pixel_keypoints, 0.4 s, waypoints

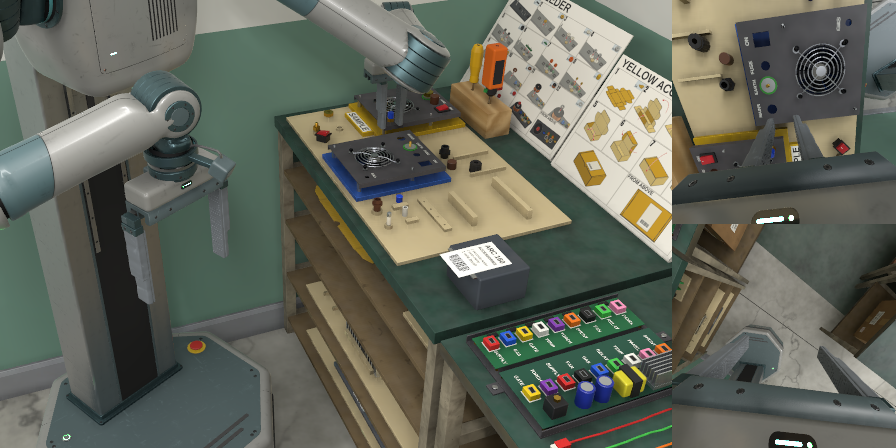R -215 64 1185, -1 82 57, -64 43 -63, 128. L 131 -248 2014, -1 82 57, -92 22 -33, 35. Base. Camera 1027, 1 -82 -57

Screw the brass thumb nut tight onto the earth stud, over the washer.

R341459500387530500308603500 L506253563496321560515315561 B500500500
